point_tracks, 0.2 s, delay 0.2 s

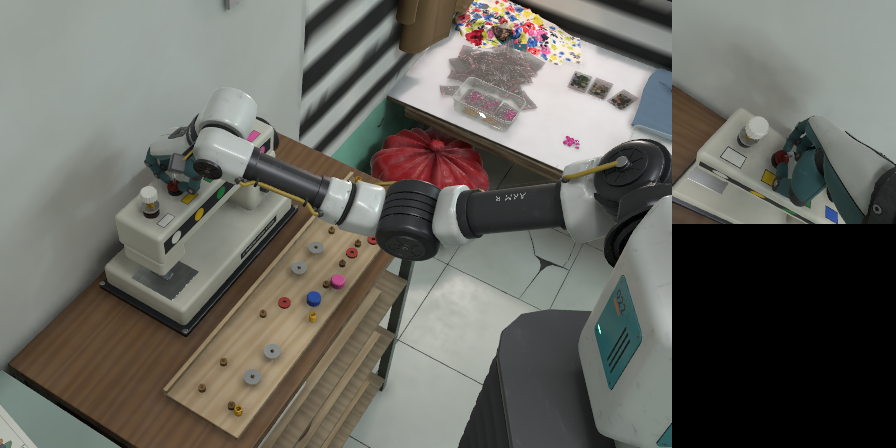R -271 -63 1347, -8 66 75, -86 -42 29, 8, tips 17 30 106, 18 62 108, 6 45 64, -10 42 58, -22 41 52. Base. Camera 1207, 7 -66 -75
0: (168.9, 132.3, 1.257)
1: (181.2, 188.8, 1.343)
2: (167.8, 182.0, 1.351)
3: (0.017, 0.030, 0.106)
4: (0.018, 0.062, 0.108)
5: (0.006, 0.045, 0.064)
6: (-0.010, 0.042, 0.058)
7: (-0.022, 0.041, 0.052)
base: (0.000, 0.000, 0.000)

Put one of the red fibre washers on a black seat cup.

0: (169.0, 133.1, 1.259)
1: (183.4, 190.6, 1.343)
2: (166.2, 181.8, 1.354)
3: (0.016, 0.024, 0.106)
4: (0.017, 0.068, 0.108)
6: (-0.011, 0.041, 0.058)
7: (-0.021, 0.041, 0.052)
